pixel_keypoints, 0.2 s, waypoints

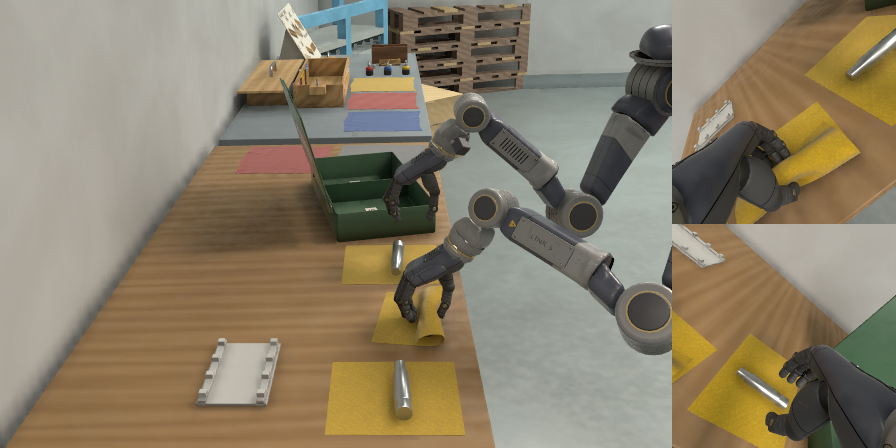R 159 -19 1573, 4 92 38, -100 1 8, 50, tips 15 14 124, 21 79 126, 4 79 125, -12 80 122, -28 81 109. L 164 156 1394, 5 92 38, 98 3 -19, 34, tips 15 -22 124, 21 -72 125, 4 -71 125, -13 -71 122, -28 -74 109. Base. Camera 1542, -4 -92 -38

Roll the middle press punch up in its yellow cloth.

R576401500594484500557485500t500500500i500500500m500500500r500500500l501500500 L585537501600627501575626500t500496499i500503500m500502500r500502500l501504500 B500500500
